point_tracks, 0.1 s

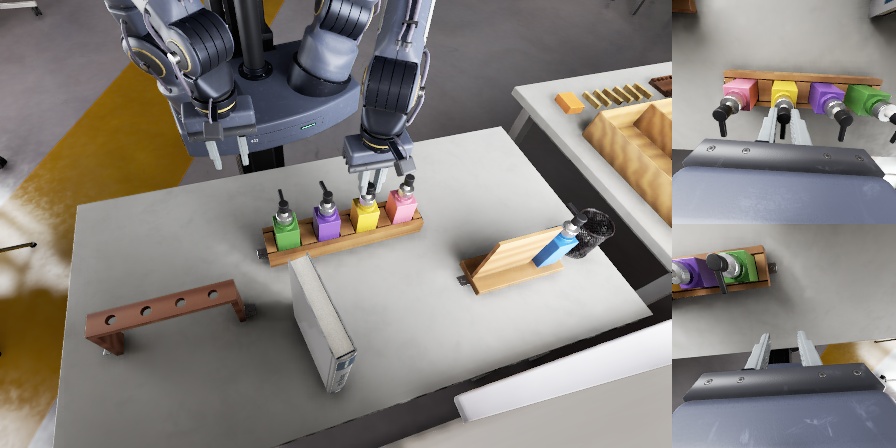R -197 -121 676, -5 56 83, -96 20 -19, 39. L 66 -74 700, -5 56 83, -96 19 -19, 18. Base. Camera 693, 5 -56 -83
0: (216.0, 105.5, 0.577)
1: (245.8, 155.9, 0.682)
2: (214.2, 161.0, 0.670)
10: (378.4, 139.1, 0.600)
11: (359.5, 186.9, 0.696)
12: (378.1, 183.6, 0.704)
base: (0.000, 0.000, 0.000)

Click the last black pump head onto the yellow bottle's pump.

0: (216.0, 105.6, 0.577)
1: (245.9, 156.0, 0.682)
2: (214.2, 161.1, 0.670)
10: (378.5, 138.0, 0.599)
11: (362.4, 185.7, 0.696)
12: (375.4, 183.4, 0.701)
